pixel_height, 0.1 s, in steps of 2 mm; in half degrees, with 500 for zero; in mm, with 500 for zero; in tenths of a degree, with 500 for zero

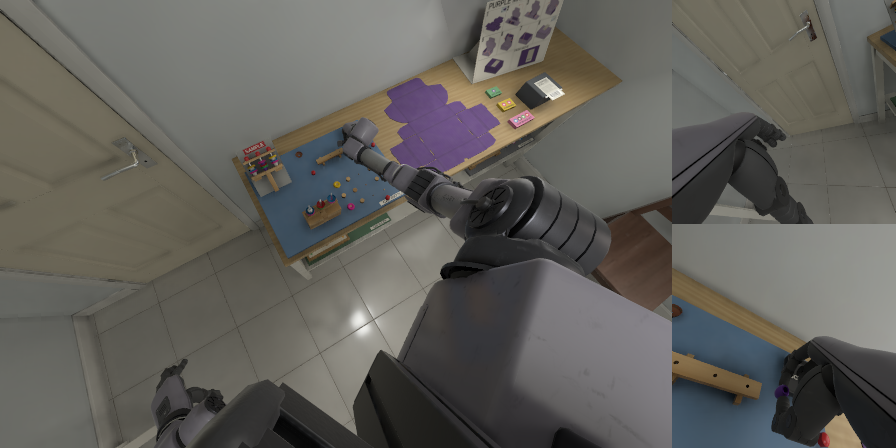R 54 848 633, 0 100 0, -25 0 97, 4, tips 15 31 108, 22 56 110, 5 44 66, -12 41 59, -27 39 54. L -347 695 -182, 0 100 0, 86 0 -51, 96, tips 15 12 123, 26 -105 124, 5 -106 125, -16 -106 122, -40 -102 103. Base. Camera 1710, 0 95 32, 100 0 0

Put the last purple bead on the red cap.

R347144433500500500496t501504499i500496498m500500500r500500500l500500500 B500500500
